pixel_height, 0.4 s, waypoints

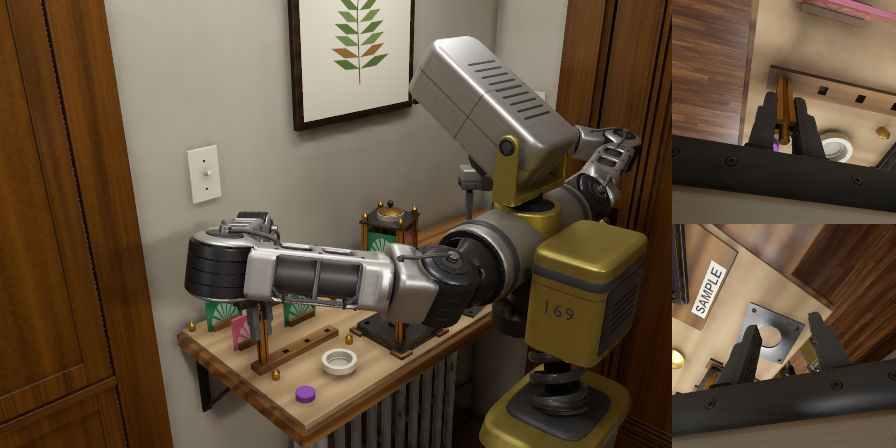R 336 519 1324, 0 100 0, 100 0 0, 48. L -155 606 971, 0 100 0, 74 0 67, 15. Base. Camera 702, -1 37 93, 100 2 0

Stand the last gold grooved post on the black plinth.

L260326105500500500494 B500500500
